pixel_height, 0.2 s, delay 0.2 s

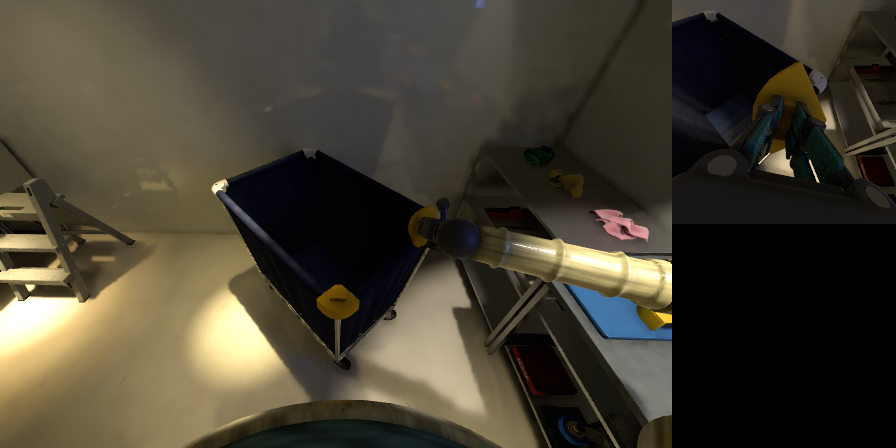R 271 536 580, 6 60 80, 95 21 -23, 15. Base. Head -5 42. Camera 766, 0 67 74, 100 0 0

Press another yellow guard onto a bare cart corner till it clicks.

R427226231500500500485 B467496643 E500500
